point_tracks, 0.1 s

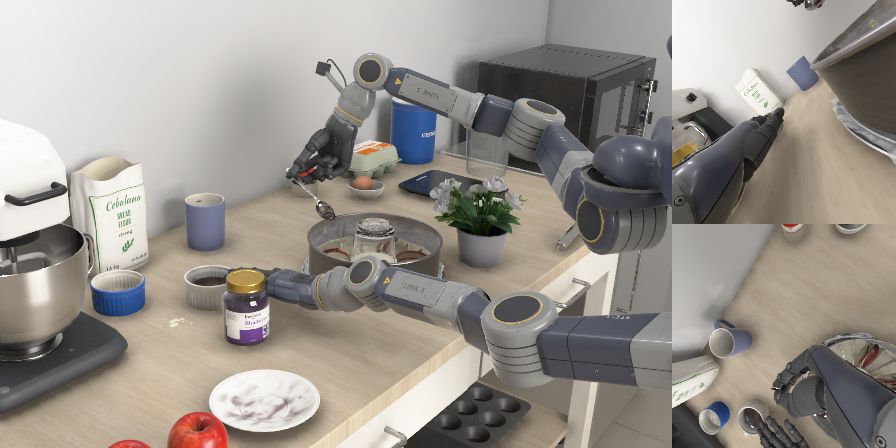R -75 -92 1547, -71 63 -32, 11 55 83, 0, tips 15 39 124, 23 50 125, 7 52 125, -10 43 56, -22 42 51. L -104 162 1418, -43 72 54, 71 64 -29, 28, tips 55 -104 74, 26 -141 101, 4 -154 102, -18 -145 96, -40 -123 85. Camera 660, 2 -93 -37
0: (340.2, 135.0, 1.586)
1: (293.5, 170.0, 1.539)
2: (295.1, 176.5, 1.555)
3: (0.015, 0.039, 0.124)
4: (0.023, 0.050, 0.125)
5: (0.007, 0.052, 0.125)
6: (-0.010, 0.043, 0.056)
7: (-0.022, 0.042, 0.051)
10: (302.7, 269.8, 1.353)
11: (283.4, 328.1, 1.411)
12: (263.9, 308.9, 1.425)
13: (0.055, -0.104, 0.074)
14: (0.026, -0.141, 0.101)
15: (0.004, -0.154, 0.102)
16: (-0.018, -0.145, 0.096)
17: (-0.040, -0.123, 0.085)

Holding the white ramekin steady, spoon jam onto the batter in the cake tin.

0: (352.5, 134.4, 1.602)
1: (305.9, 170.4, 1.562)
2: (306.9, 175.7, 1.580)
3: (0.018, 0.053, 0.119)
4: (0.022, 0.044, 0.123)
5: (0.006, 0.045, 0.122)
6: (-0.010, 0.043, 0.055)
7: (-0.021, 0.042, 0.051)
10: (302.7, 271.5, 1.354)
11: (283.5, 329.6, 1.412)
12: (264.8, 311.5, 1.425)
13: (0.056, -0.104, 0.074)
14: (0.026, -0.143, 0.097)
15: (0.005, -0.149, 0.107)
16: (-0.018, -0.144, 0.099)
17: (-0.040, -0.123, 0.084)
